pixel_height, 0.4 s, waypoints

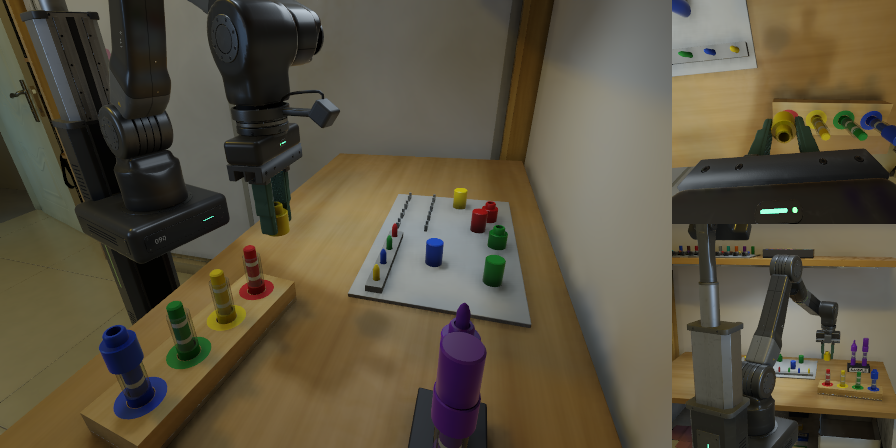R -93 211 455, 1 100 0, -33 0 -94, 31. Base. Camera 370, -2 44 90, 100 5 0

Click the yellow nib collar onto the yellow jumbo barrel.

R216237159500500500489 B500501499
